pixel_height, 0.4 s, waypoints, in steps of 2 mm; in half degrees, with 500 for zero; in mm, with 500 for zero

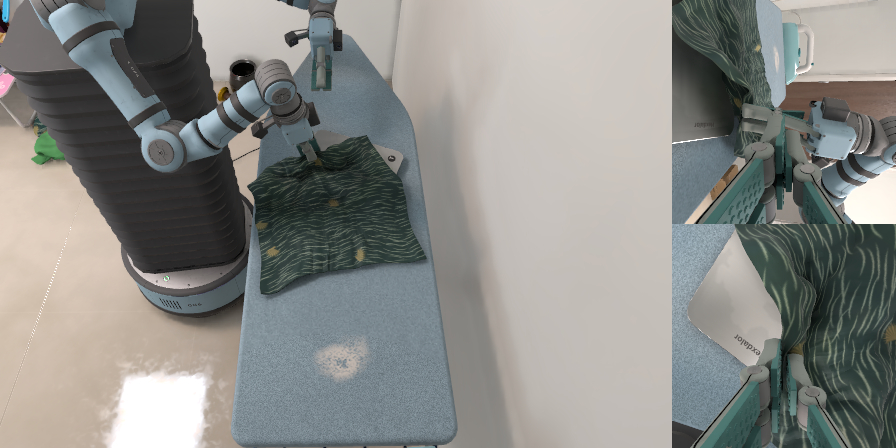R -52 783 734, 22 96 19, 24 13 -96, 3. L -28 704 867, 0 22 -98, -4 -98 -22, 0. Camera 1735, 0 82 57, 100 -1 0

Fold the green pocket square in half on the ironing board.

R315173476500501500497 L320082515500500500500
